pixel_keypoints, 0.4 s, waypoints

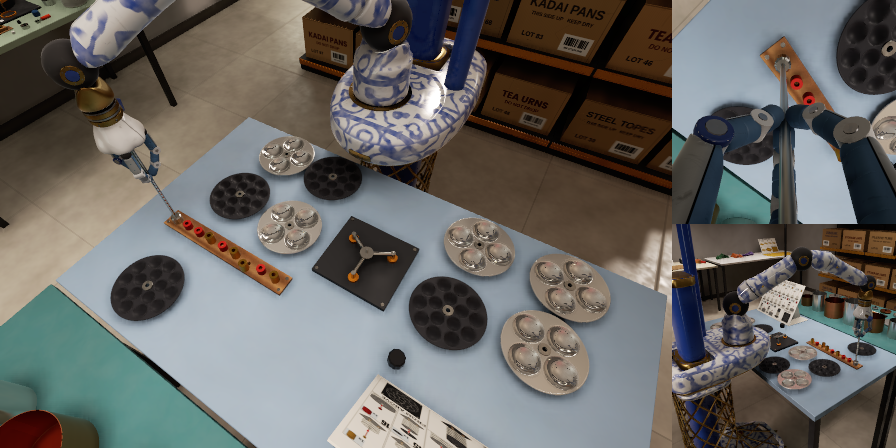R -413 -111 767, 4 57 82, 99 10 -11, 3, tips 0 -9 147, 8 5 146, -8 5 146. Base. Camera 1515, -3 -58 -82

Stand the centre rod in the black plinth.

R276343469304411472311413473t500508496i491493495m509495495 B500500500
